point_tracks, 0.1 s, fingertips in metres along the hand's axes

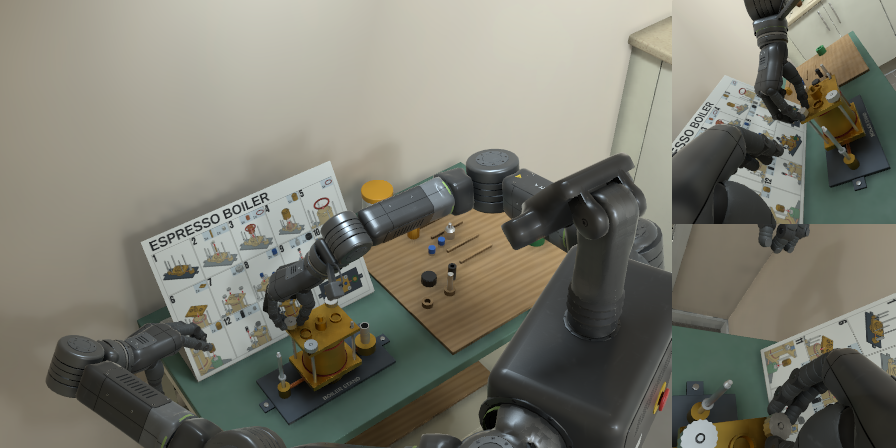R -83 179 1508, 2 75 66, -100 0 3, 14, tips 13 32 124, 24 61 126, 5 62 125, -10 43 56, -22 42 51. L -257 246 1363, 24 57 79, -60 73 -34, 96, tips 15 12 123, 21 -106 124, 4 -106 125, -13 -107 122, -28 -104 102. Base. Camera 1281, -6 -75 -66
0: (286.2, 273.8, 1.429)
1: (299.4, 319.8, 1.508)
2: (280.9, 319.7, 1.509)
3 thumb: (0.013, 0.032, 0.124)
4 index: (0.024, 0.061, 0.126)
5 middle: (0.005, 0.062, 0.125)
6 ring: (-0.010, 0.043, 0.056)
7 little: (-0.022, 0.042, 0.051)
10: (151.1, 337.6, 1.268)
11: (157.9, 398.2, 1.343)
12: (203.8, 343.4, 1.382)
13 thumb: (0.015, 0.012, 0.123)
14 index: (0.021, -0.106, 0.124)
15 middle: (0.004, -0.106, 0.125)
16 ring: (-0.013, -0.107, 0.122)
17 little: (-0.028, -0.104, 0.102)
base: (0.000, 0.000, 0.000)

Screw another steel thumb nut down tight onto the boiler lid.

0: (285.9, 273.0, 1.429)
1: (295.4, 319.0, 1.508)
2: (284.6, 318.9, 1.509)
3 thumb: (0.024, 0.057, 0.113)
4 index: (0.020, 0.045, 0.119)
5 middle: (0.005, 0.050, 0.120)
7 little: (-0.021, 0.041, 0.051)
10: (151.0, 337.9, 1.269)
11: (157.9, 398.4, 1.343)
12: (203.8, 343.7, 1.383)
